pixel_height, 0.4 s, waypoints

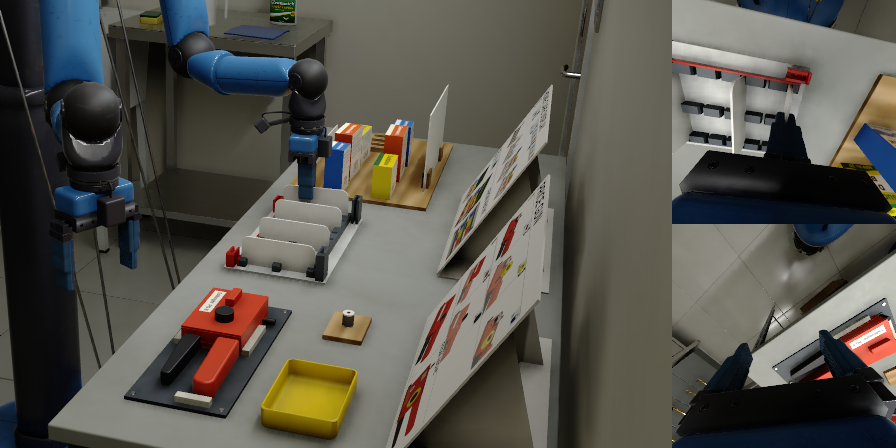R -295 557 1157, 0 100 -1, 65 0 76, 94. L -20 627 1695, 4 100 -1, 24 0 97, 2. Base. Camera 683, 2 38 93, 100 -6 0

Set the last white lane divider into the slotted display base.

R097268125 L307195048501500505499 B500500500
